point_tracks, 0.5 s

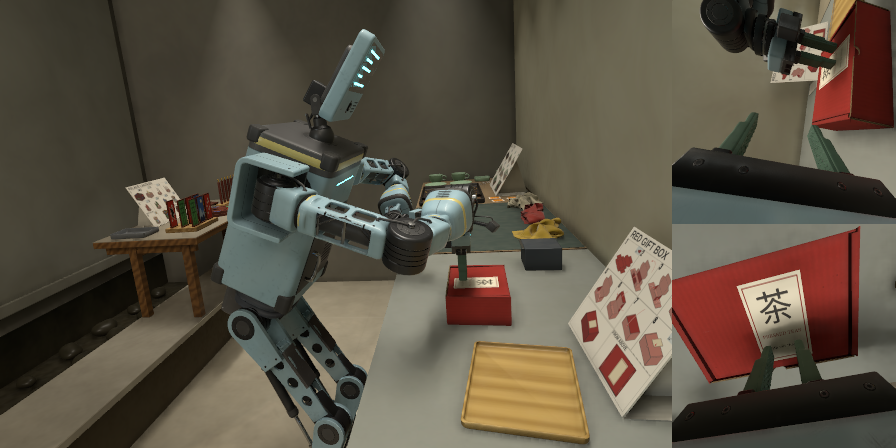R 343 134 1265, 11 97 22, -26 24 -93, 30. L 330 22 1428, 64 11 -76, 10 97 23, 70. Base. Camera 546, -11 -97 -22
0: (459.6, 229.6, 1.239)
1: (462.2, 269.5, 1.289)
2: (462.0, 275.8, 1.242)
10: (413.3, 225.7, 1.520)
11: (444.1, 244.5, 1.439)
12: (442.7, 216.0, 1.418)
base: (0.000, 0.000, 0.000)

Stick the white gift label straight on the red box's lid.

0: (459.8, 236.9, 1.244)
1: (462.1, 276.4, 1.294)
2: (461.9, 282.9, 1.247)
10: (413.5, 225.8, 1.520)
11: (444.3, 244.6, 1.439)
12: (443.0, 216.1, 1.418)
